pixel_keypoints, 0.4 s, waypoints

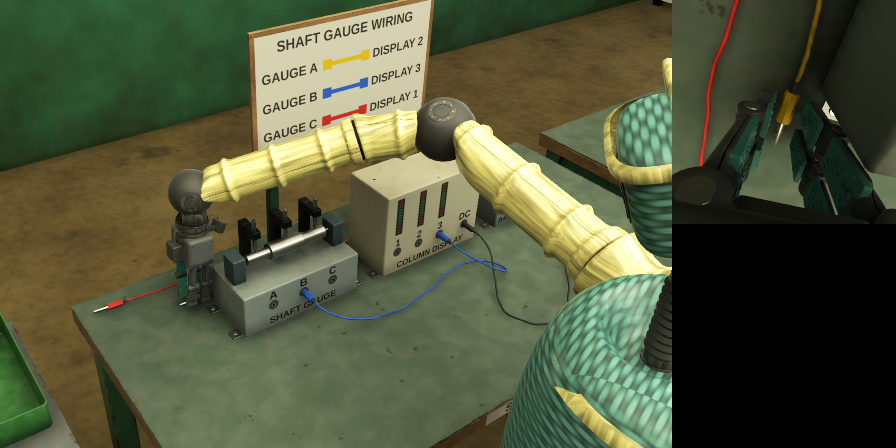R -288 136 1534, -8 85 53, 59 47 -66, 25. Base. Camera 1869, 2 -83 -56

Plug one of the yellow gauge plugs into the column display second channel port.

R357532504353596503363613503 B500500500
